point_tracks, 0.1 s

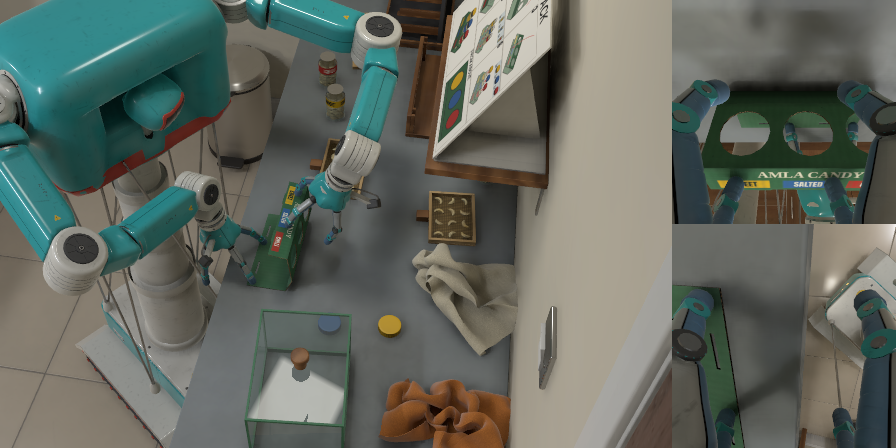R -213 77 1794, 25 66 71, -56 -50 66, 126, tips 0 -73 123, 72 0 123, 0 72 123, -73 0 123. L -45 -17 1732, -40 53 75, 50 81 -30, 105, tips 0 59 123, 60 0 123, 0 -59 123, -60 0 123. Base. Camera 1419, 0 -64 -76
0: (213.4, 222.0, 1.708)
1: (250.8, 278.6, 1.745)
2: (217.3, 241.5, 1.842)
3: (0.000, -0.073, 0.123)
4: (0.072, 0.000, 0.123)
5: (0.000, 0.072, 0.123)
6: (-0.073, 0.000, 0.123)
10: (336.1, 181.1, 1.642)
11: (328.1, 239.9, 1.713)
12: (297.3, 190.0, 1.751)
13: (0.000, 0.059, 0.123)
14: (0.060, 0.000, 0.123)
15: (0.000, -0.059, 0.123)
16: (-0.060, 0.000, 0.123)
base: (0.000, 0.000, 0.000)

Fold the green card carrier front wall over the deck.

0: (214.7, 224.8, 1.713)
1: (249.1, 280.5, 1.756)
2: (217.5, 244.6, 1.843)
3: (0.000, -0.063, 0.126)
6: (-0.064, 0.000, 0.126)
10: (326.7, 182.3, 1.651)
11: (317.8, 240.7, 1.722)
12: (287.8, 190.6, 1.759)
13: (0.000, 0.060, 0.123)
15: (0.000, -0.060, 0.123)
